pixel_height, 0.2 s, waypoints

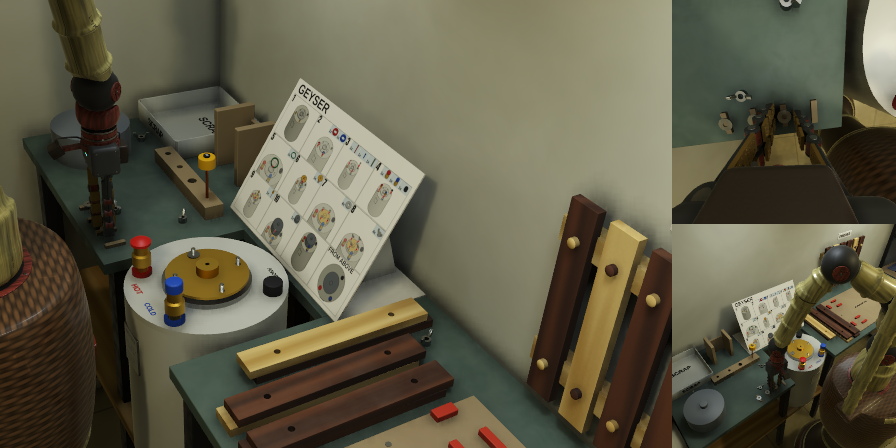R -376 960 1471, 0 100 0, 43 0 -90, 30. Base. Camera 986, 4 54 84, 100 -7 0

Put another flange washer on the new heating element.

R105220027501501500488 B500500500
